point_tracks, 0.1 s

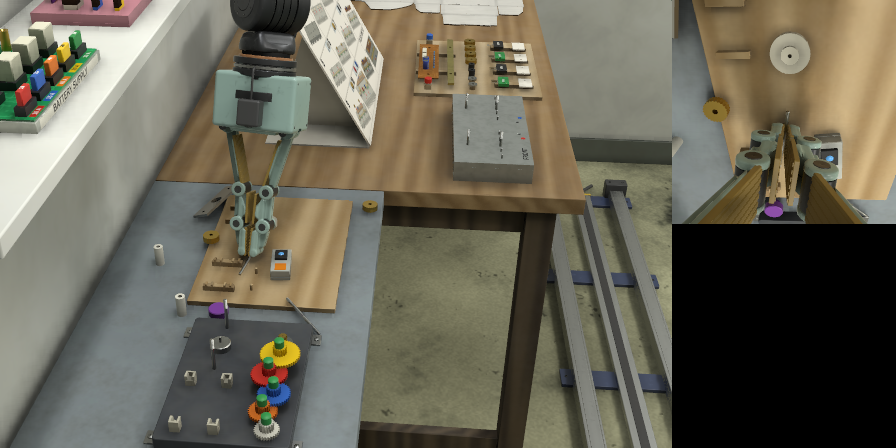R -123 23 1331, -9 98 19, 97 14 -22, 3. Base. Camera 759, 0 -85 -53
0: (257.0, 157.0, 1.308)
1: (243.2, 237.6, 1.334)
2: (257.9, 239.8, 1.329)
base: (0.000, 0.000, 0.000)

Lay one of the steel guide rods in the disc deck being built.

0: (256.4, 145.7, 1.294)
1: (243.2, 227.5, 1.319)
2: (256.5, 229.4, 1.315)
